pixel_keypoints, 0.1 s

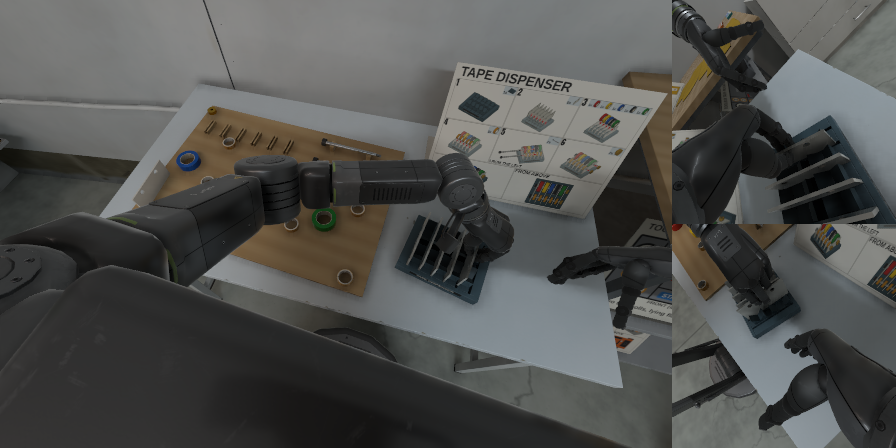R 447 132 533, -48 83 30, -29 -47 84, 96, tips 15 -12 123, 21 106 124, 4 106 125, -13 107 122, -28 104 102. L 297 62 634, 6 44 90, -92 -33 22, 0, tips 14 -39 124, 24 -52 125, 6 -54 125, -10 -43 56, -22 -42 51. Base. Head 19 61. Camera 673, -1 -48 -88

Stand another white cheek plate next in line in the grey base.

R798527500781643500717578500t500500500i500500500m500500500r500500500l500500500 L661507499630538501643545499t502483494i498509496m500506497r500500500l500500500 B500500500
